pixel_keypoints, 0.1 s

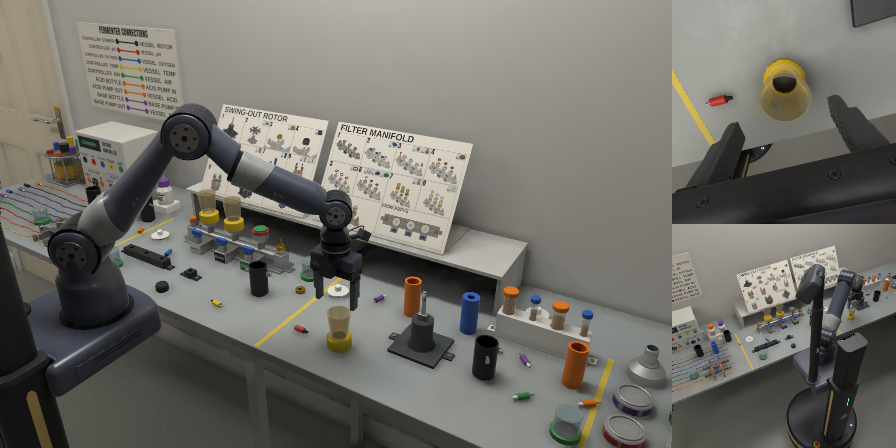R 1 171 1315, 1 91 42, 84 23 -49, 82. Base. Camera 853, -1 -90 -43

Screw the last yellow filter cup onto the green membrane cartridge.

R499543502 B500500500
